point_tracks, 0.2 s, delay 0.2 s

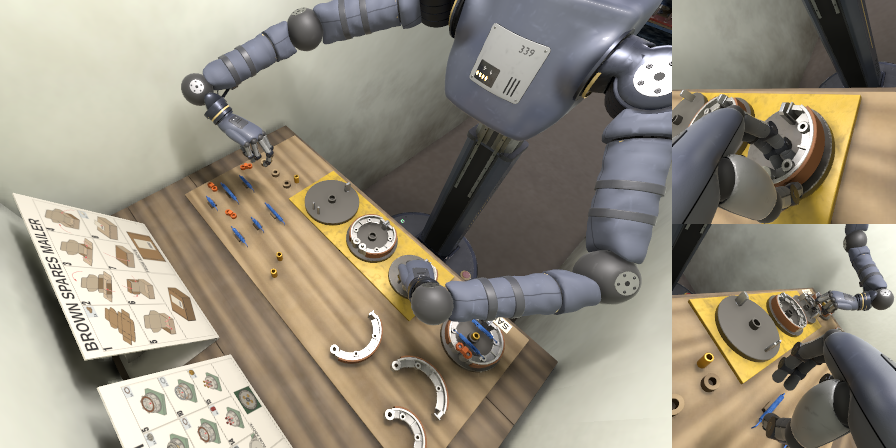R -212 -179 897, 12 69 71, 91 20 -35, 31, tips 15 24 124, 24 70 125, 7 70 126, -10 41 66, -21 39 59. L 199 159 796, 2 54 84, -8 84 -53, 17, tips 15 -31 124, 23 -64 125, 7 -63 125, -10 -43 56, -22 -41 51. Base. Camera 800, 3 -55 -83
0: (244.9, 118.1, 0.812)
1: (250.9, 157.0, 0.906)
2: (266.2, 159.4, 0.888)
3: (0.015, 0.024, 0.124)
4: (0.024, 0.070, 0.125)
5: (0.007, 0.070, 0.126)
6: (-0.010, 0.041, 0.066)
7: (-0.021, 0.039, 0.059)
10: (426.4, 267.1, 0.695)
11: (416.3, 294.9, 0.786)
12: (415.5, 280.5, 0.806)
13: (0.015, -0.031, 0.124)
14: (0.023, -0.064, 0.125)
15: (0.007, -0.063, 0.125)
16: (-0.010, -0.043, 0.056)
17: (-0.022, -0.041, 0.051)
base: (0.000, 0.000, 0.000)

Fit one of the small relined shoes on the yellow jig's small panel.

0: (245.0, 118.1, 0.812)
1: (250.9, 156.9, 0.906)
2: (266.3, 159.4, 0.888)
3: (0.015, 0.023, 0.124)
4: (0.023, 0.069, 0.125)
10: (425.3, 268.4, 0.702)
11: (415.4, 292.8, 0.797)
12: (414.8, 284.2, 0.809)
13: (0.017, -0.053, 0.117)
14: (0.023, -0.054, 0.122)
15: (0.006, -0.051, 0.120)
16: (-0.010, -0.042, 0.056)
17: (-0.021, -0.041, 0.051)
